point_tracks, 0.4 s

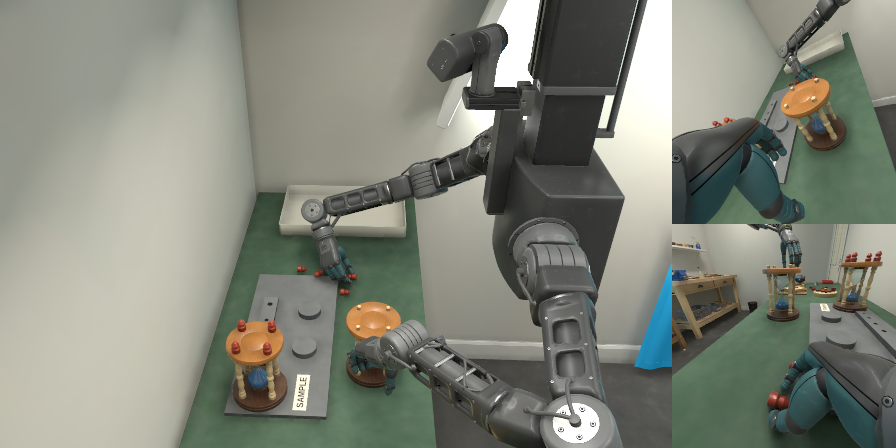R 42 157 1864, 56 73 39, -15 56 -82, 18, tips 16 24 124, 16 70 125, 6 43 74, -10 40 66. L 87 326 1321, 1 82 57, 53 48 -70, 66, tips 15 -7 124, 21 -87 126, 4 -88 125, -12 -88 122. Base. Camera 1184, -1 -83 -56
0: (326.2, 246.9, 1.816)
1: (349.7, 271.4, 1.879)
2: (348.0, 279.3, 1.848)
3: (0.016, 0.024, 0.124)
4: (0.016, 0.070, 0.125)
5: (0.006, 0.043, 0.074)
6: (-0.010, 0.040, 0.066)
10: (377.4, 335.3, 1.253)
11: (387.7, 389.3, 1.291)
12: (364.5, 363.1, 1.351)
13: (0.015, -0.007, 0.124)
14: (0.021, -0.087, 0.126)
15: (0.004, -0.088, 0.125)
16: (-0.012, -0.088, 0.122)
base: (0.000, 0.000, 0.000)

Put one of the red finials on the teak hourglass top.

0: (326.3, 246.7, 1.816)
1: (349.7, 271.8, 1.877)
2: (348.3, 278.7, 1.850)
3: (0.015, 0.027, 0.124)
4: (0.015, 0.066, 0.125)
5: (0.006, 0.044, 0.074)
10: (377.5, 335.4, 1.253)
11: (388.0, 389.5, 1.291)
12: (364.6, 363.1, 1.351)
13: (0.015, -0.006, 0.124)
14: (0.022, -0.087, 0.125)
